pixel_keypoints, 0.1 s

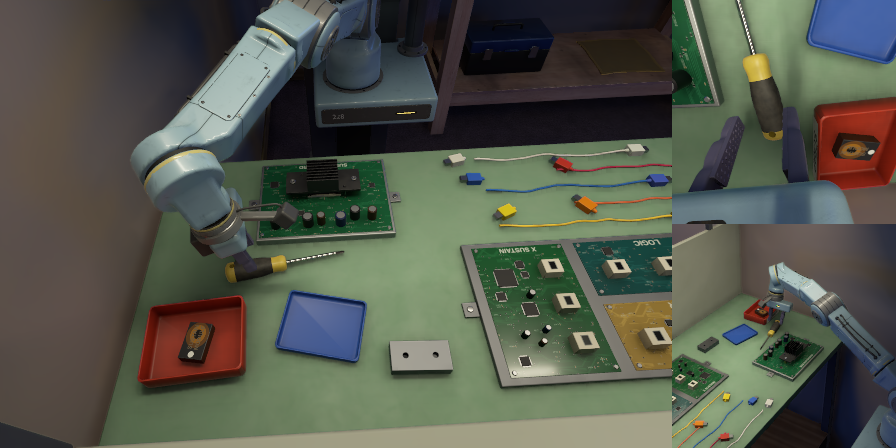R -132 57 603, 25 62 75, 24 71 -66, 40. Camera 570, -3 -61 -79

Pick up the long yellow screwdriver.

R377489514413540512416585513
